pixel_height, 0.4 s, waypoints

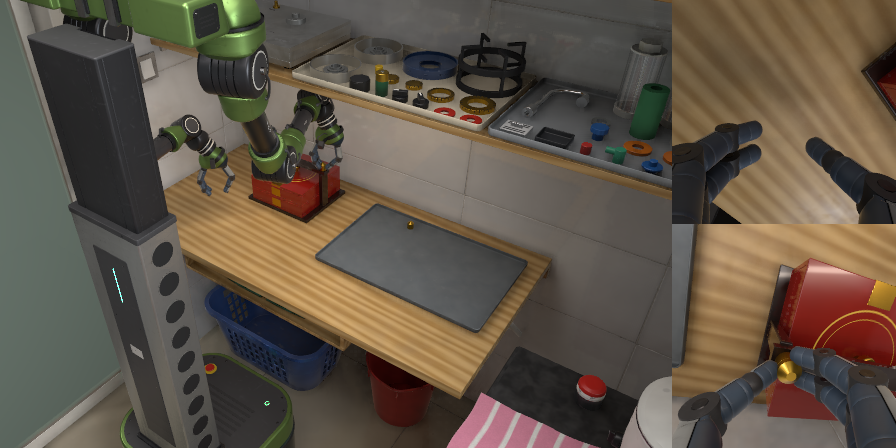R -45 1016 1718, -16 99 5, -95 -17 26, 9, tips 0 -12 145, 12 14 146, -12 14 146. L -397 1090 1693, 0 100 0, 99 0 12, 38, tips 0 28 146, 12 -27 146, -12 -27 147. Base. Camera 1183, 0 59 81, 100 1 0

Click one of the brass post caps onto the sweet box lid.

R323163170500500500501t500498500i500502500m500502500 L216188093500500500499t500501500i500500500m500500500 B500500500
